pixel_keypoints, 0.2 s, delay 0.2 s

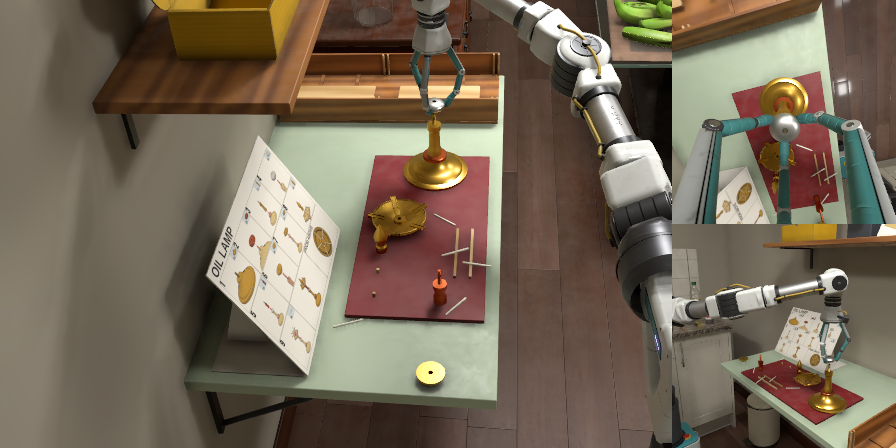R 219 -270 1986, 10 75 65, 61 47 -64, 40, tips 0 -25 199, 23 14 199, -23 14 199. Base. Camera 2134, -10 -75 -65

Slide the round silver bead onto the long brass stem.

R595256505589320502602331507t500515496i478486492m521487493 B500500500
